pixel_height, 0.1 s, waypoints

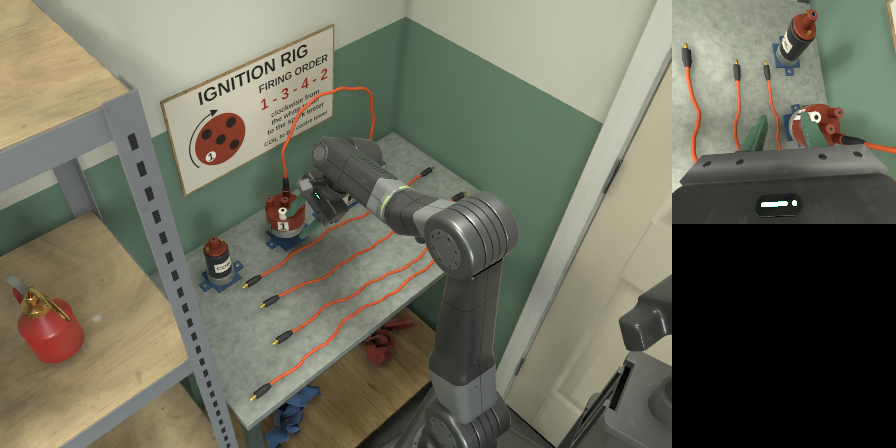R -71 967 870, -55 84 0, -55 -36 76, 47. Camera 1099, 1 74 67, 100 -1 0

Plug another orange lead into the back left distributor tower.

R279239115475523509500
